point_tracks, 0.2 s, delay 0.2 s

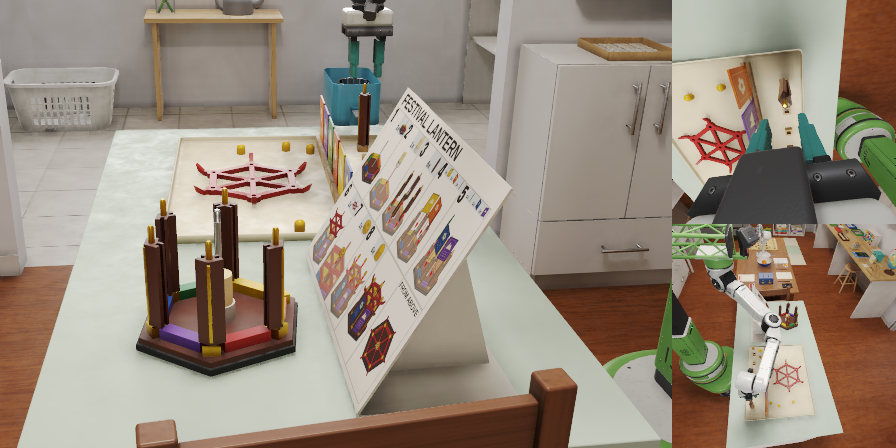R 60 -312 1694, -2 92 38, 98 -5 19, 39. Base. Camera 557, 2 -92 -39
0: (366.8, 9.5, 1.648)
1: (350.3, 70.1, 1.689)
2: (378.7, 69.5, 1.700)
base: (0.000, 0.000, 0.000)

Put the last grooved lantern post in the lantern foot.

0: (366.9, 12.4, 1.669)
1: (350.5, 71.9, 1.712)
2: (378.9, 71.8, 1.719)
